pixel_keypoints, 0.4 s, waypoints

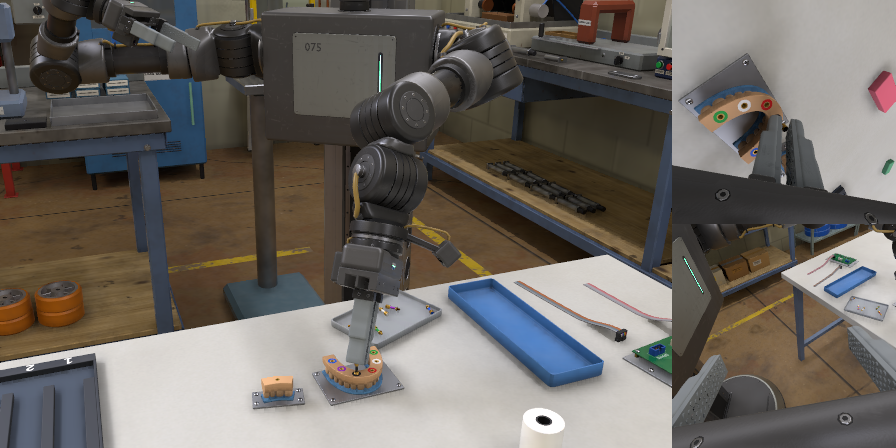R -272 -316 1180, 89 46 -2, -15 26 -95, 110. L 26 150 785, -17 98 -12, -31 -17 -94, 6. Camera 480, 0 -93 -37

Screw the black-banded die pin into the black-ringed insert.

R285184499 L538541500507689502535695498
